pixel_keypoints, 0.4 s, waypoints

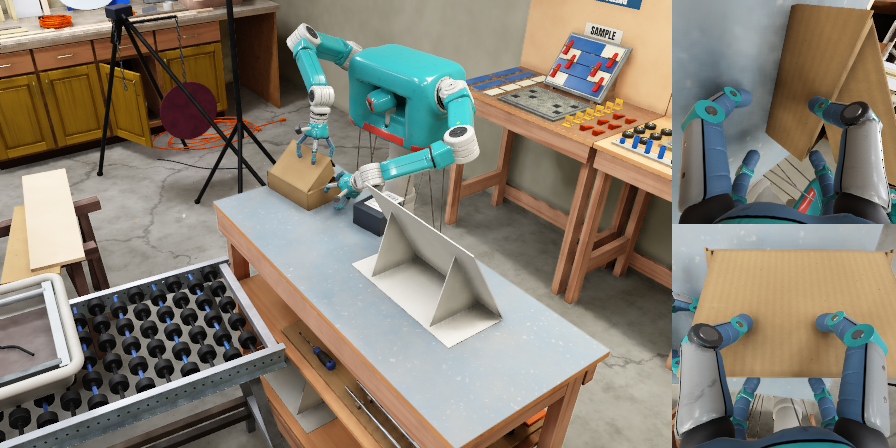R -75 -234 2099, -13 89 44, 3 -43 90, 83, tips 0 -48 123, 48 0 123, 0 49 123, -48 0 123. L 4 -108 2065, -51 20 84, -86 -16 -48, 75, tips 0 40 123, 49 0 123, 0 -48 123, -49 0 123. Base. Camera 1067, 0 -84 -54

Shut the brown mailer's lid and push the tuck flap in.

R481355503476410505477398499t500500500i499500500m500496500r502500499 L516441493487447499514458495t500510500i500500500m500500500r500500500 B500500500
